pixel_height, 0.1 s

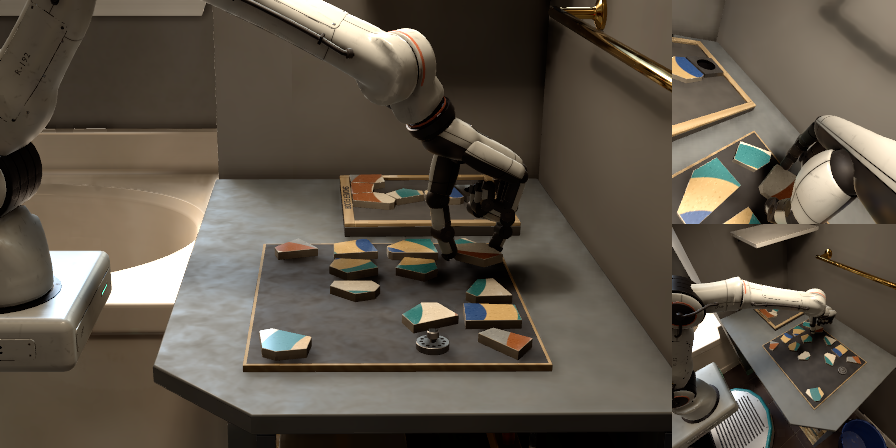R 190 485 1371, 0 100 1, 94 0 35, 30, tips 21 31 177, 21 102 178, 9 63 90, -14 59 80, -31 59 73. Base. Camera 535, 0 32 95, 100 0 0

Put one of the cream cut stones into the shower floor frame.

R462222068500509500485t501516497i502486497m500501500r499502499l500500499 B500500500
